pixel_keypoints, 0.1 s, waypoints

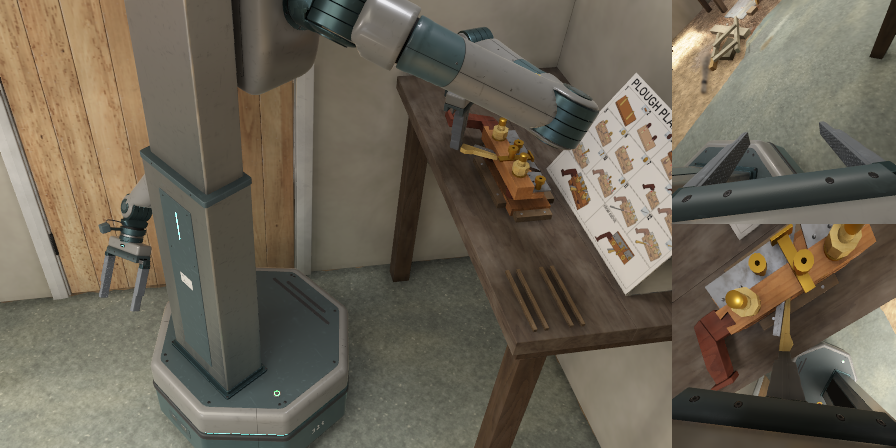R 290 -195 1673, -4 74 67, -52 56 -65, 0. L -593 208 1899, -21 98 6, -80 -21 57, 128. Base. Camera 1845, 3 -74 -67

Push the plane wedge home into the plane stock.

R630317498624375500620384497 L292548500268601500301622500 B500500500
